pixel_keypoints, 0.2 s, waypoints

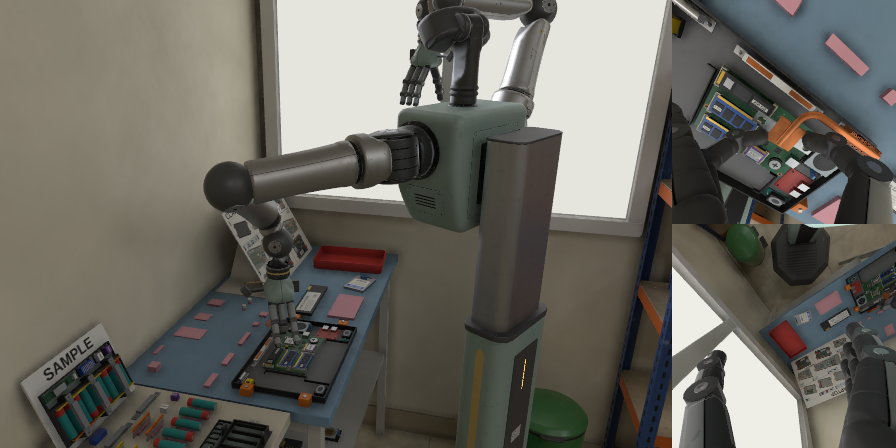R 255 -362 1575, 0 94 33, -70 24 -67, 126, tips 0 -75 145, 23 74 147, 0 74 147, -23 74 147. L -148 272 1423, -2 97 26, -30 -25 92, 33, tips 0 28 129, 23 -103 129, 0 -23 131, -23 -104 128. Base. Camera 790, 0 -94 -34

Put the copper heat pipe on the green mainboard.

R590245500602307500572314500 L451592508451651503454661513t500497499i500499500m500504498r500500500 B500500500
